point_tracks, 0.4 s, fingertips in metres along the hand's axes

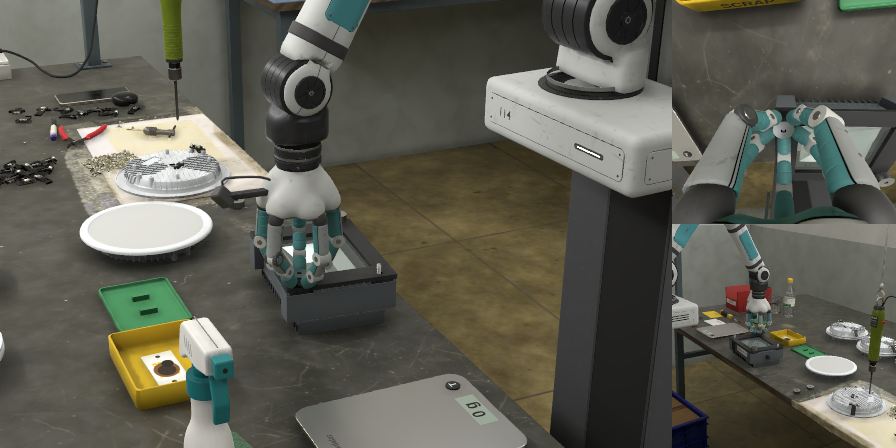R -48 62 1454, 0 92 39, 57 -32 75, 20, tips 0 -19 146, 17 -5 146, 11 14 145, -11 15 146, -17 -6 147. Camera 716, 0 -92 -39
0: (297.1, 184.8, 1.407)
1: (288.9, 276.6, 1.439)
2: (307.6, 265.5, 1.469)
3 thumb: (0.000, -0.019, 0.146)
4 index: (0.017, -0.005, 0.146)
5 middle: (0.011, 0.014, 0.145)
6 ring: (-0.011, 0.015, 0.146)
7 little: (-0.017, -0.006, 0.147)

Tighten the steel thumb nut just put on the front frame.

0: (296.6, 184.7, 1.407)
1: (288.9, 276.7, 1.438)
2: (307.3, 265.1, 1.470)
3 thumb: (0.000, -0.020, 0.146)
4 index: (0.018, -0.005, 0.146)
5 middle: (0.011, 0.015, 0.145)
6 ring: (-0.011, 0.016, 0.146)
7 little: (-0.018, -0.006, 0.147)
